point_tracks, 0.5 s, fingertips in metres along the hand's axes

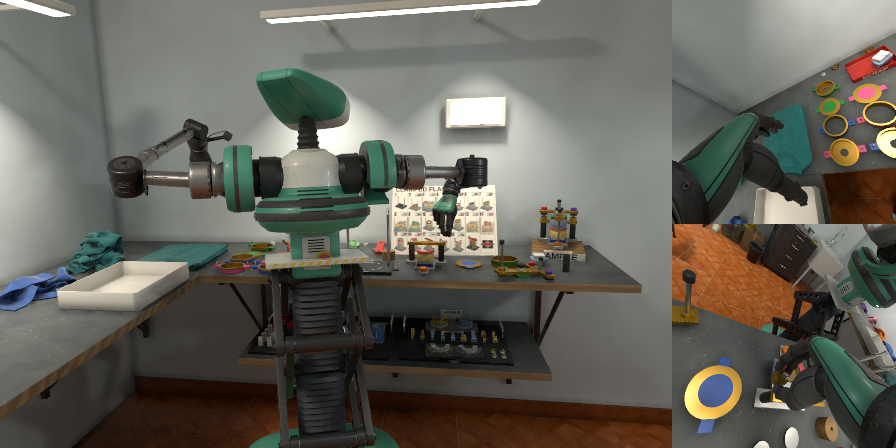R 412 29 1872, 2 98 19, -53 18 -83, 17, tips 14 31 123, 24 64 125, 6 63 125, -10 43 56, -22 42 51. L -458 -140 1817, 2 98 18, 16 18 -97, 96, tips 15 12 123, 21 -106 124, 4 -106 125, -13 -107 122, -28 -104 102. Base. Camera 523, -3 -98 -19
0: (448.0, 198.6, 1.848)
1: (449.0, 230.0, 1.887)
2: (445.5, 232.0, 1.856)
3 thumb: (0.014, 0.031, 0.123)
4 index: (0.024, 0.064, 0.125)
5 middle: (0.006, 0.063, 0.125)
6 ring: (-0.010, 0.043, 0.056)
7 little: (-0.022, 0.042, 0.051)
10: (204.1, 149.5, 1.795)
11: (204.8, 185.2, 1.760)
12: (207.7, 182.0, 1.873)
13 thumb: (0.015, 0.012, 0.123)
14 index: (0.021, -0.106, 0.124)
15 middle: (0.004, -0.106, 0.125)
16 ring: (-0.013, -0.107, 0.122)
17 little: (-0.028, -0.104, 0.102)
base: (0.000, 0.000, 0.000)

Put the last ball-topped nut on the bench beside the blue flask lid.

0: (469.9, 205.8, 1.777)
1: (471.2, 238.9, 1.806)
2: (466.9, 239.8, 1.794)
3 thumb: (0.017, 0.050, 0.117)
4 index: (0.022, 0.052, 0.121)
5 middle: (0.006, 0.056, 0.122)
6 ring: (-0.010, 0.042, 0.056)
7 little: (-0.021, 0.042, 0.051)
10: (204.1, 149.5, 1.795)
11: (204.8, 185.2, 1.760)
12: (207.7, 181.9, 1.873)
